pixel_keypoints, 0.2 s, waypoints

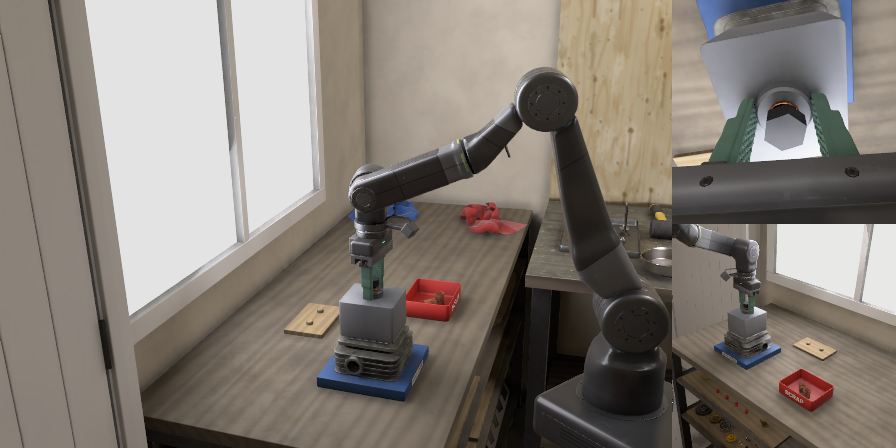R 77 135 1465, 4 95 31, -44 30 -85, 43. Base. Camera 785, -4 -95 -31

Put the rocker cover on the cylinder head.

R535518501541592498531607504 B500500500
